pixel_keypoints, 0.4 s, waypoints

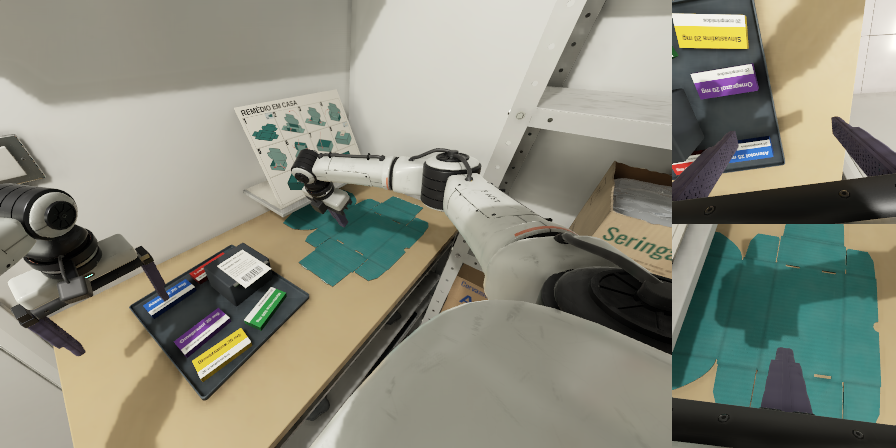R 22 -7 786, 33 48 81, 75 39 -54, 0. L -396 175 473, -14 73 67, -61 47 -64, 128. Base. Head -48 36. Camera 1375, 0 -81 -59

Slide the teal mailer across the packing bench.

R492482537502508535508514529 L262586521258673548322612492 B500500500 E501500
